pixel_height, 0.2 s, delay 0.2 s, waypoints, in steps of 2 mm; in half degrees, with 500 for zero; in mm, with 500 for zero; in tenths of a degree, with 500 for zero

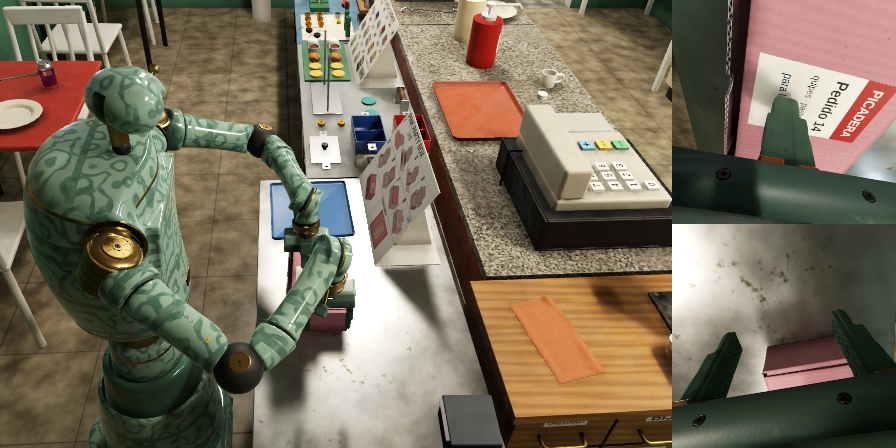R 15 1067 891, -1 100 -1, -100 -1 -4, 80. L -41 1132 1113, 2 98 -22, 100 -1 3, 0. Base. Camera 2045, 2 66 76, 100 -3 0

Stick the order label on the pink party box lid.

R327321489500500499500 L304274450500500500500 B500500500
